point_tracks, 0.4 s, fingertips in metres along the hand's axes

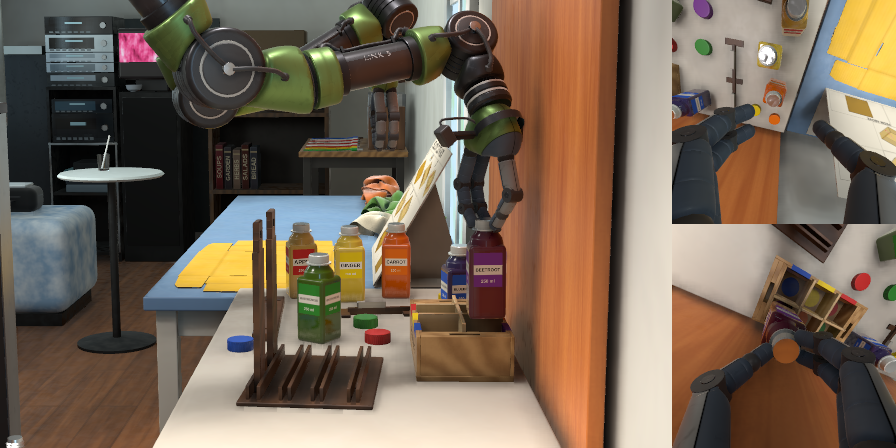R 204 -8 1437, -3 98 21, -49 -20 85, 20, tips 0 -18 144, 12 19 146, -12 18 146. L 81 -150 1909, 0 99 15, -15 -15 98, 60, tips 0 39 146, 12 -38 147, -12 -38 147. Base. Camera 425, 0 -99 -15
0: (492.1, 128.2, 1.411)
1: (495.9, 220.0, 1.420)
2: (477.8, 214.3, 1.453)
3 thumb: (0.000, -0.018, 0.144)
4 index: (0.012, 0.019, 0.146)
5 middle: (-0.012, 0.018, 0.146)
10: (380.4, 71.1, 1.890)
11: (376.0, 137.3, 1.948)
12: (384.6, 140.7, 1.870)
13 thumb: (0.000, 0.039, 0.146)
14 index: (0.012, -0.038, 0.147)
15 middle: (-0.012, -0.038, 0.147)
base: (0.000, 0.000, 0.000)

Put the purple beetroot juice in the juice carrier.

0: (492.3, 133.4, 1.412)
1: (492.6, 224.0, 1.427)
2: (481.2, 220.4, 1.448)
3 thumb: (0.000, 0.001, 0.136)
4 index: (0.012, 0.000, 0.139)
5 middle: (-0.012, 0.001, 0.139)
10: (380.4, 71.1, 1.890)
11: (375.9, 137.3, 1.948)
12: (384.6, 140.7, 1.870)
13 thumb: (0.000, 0.039, 0.145)
14 index: (0.012, -0.038, 0.146)
15 middle: (-0.012, -0.038, 0.146)
